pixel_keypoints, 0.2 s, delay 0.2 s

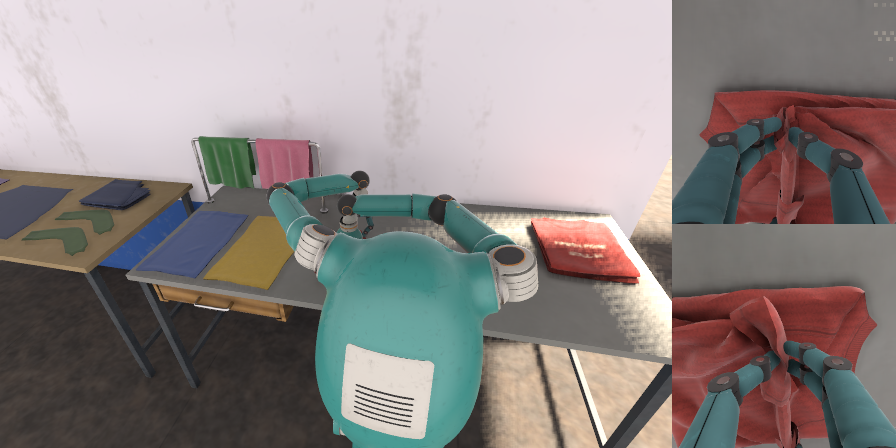R 52 134 1274, 6 83 56, -95 -12 27, 2, tips 0 -12 147, 12 7 148, -12 8 148. L 100 37 1414, 6 83 55, 96 11 -27, 5, tips 0 12 146, 12 -11 147, -12 -10 147. Base. Camera 1683, -6 -83 -55

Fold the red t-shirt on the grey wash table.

R506518512509557512506557510t500519492i500487494m500487494 L517478514519516514516516512t500487494i500509496m500510496
